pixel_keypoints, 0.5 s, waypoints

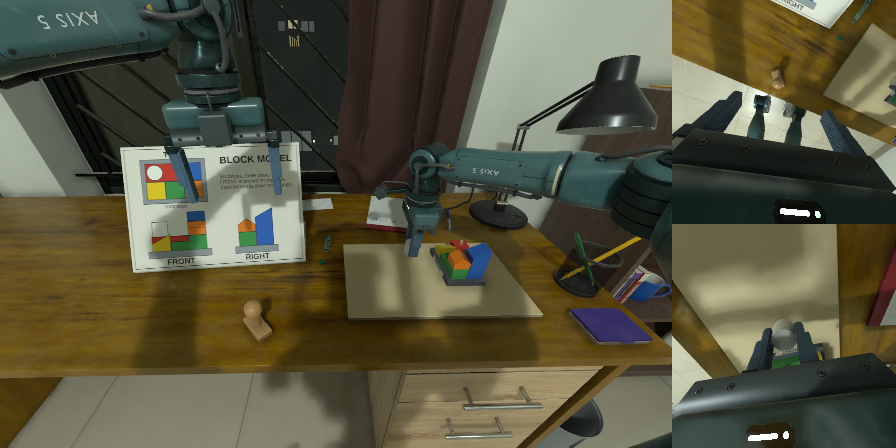R 178 53 615, 0 83 56, 2 -56 83, 29. L -149 -52 390, 0 83 56, 98 -12 18, 110. Base. Camera 1210, 0 -83 -56

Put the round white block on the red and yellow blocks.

R633425489622504497616490485 L379316500 B500500500
